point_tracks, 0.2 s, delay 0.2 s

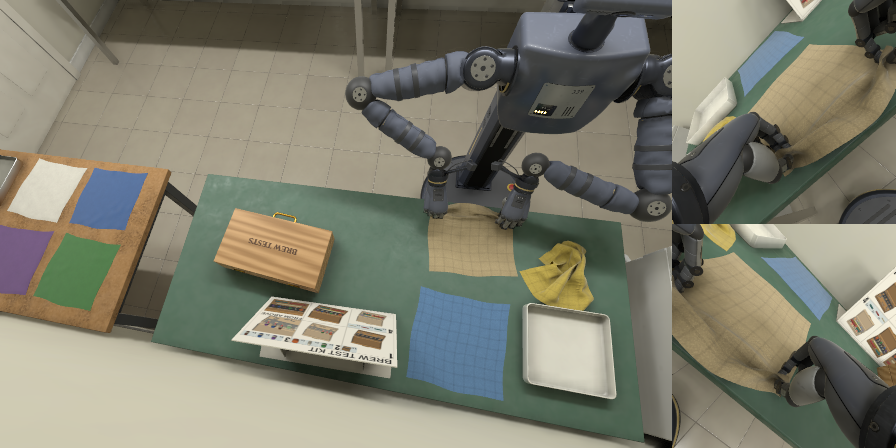R 354 -39 1207, 10 35 93, -1 94 -35, 0, tips 15 39 123, 17 55 124, 7 45 63, -10 43 56, -22 42 51. L 564 -19 1178, 10 35 93, 35 -89 30, 2, tips 16 -40 122, 21 -57 124, 4 -58 124, -13 -55 121, -28 -57 109. Base. Camera 1960, -10 -35 -93
0: (442.1, 197.7, 1.096)
1: (435.4, 209.4, 1.211)
2: (435.9, 214.6, 1.204)
3: (0.015, 0.039, 0.123)
4: (0.017, 0.055, 0.124)
5: (0.007, 0.045, 0.063)
6: (-0.010, 0.043, 0.056)
7: (-0.022, 0.042, 0.051)
10: (512.8, 203.2, 1.066)
11: (499.9, 214.6, 1.181)
12: (498.6, 220.3, 1.175)
13: (0.016, -0.040, 0.122)
14: (0.021, -0.057, 0.124)
15: (0.004, -0.058, 0.124)
16: (-0.013, -0.055, 0.121)
17: (-0.028, -0.057, 0.109)
base: (0.000, 0.000, 0.000)

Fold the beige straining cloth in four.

0: (443.0, 198.5, 1.074)
1: (436.1, 210.3, 1.190)
2: (436.6, 215.6, 1.183)
3: (0.017, 0.049, 0.120)
4: (0.018, 0.045, 0.121)
6: (-0.010, 0.043, 0.057)
10: (515.2, 204.1, 1.046)
11: (501.9, 215.8, 1.161)
12: (500.7, 221.0, 1.155)
13: (0.016, -0.048, 0.120)
14: (0.021, -0.053, 0.123)
15: (0.004, -0.056, 0.124)
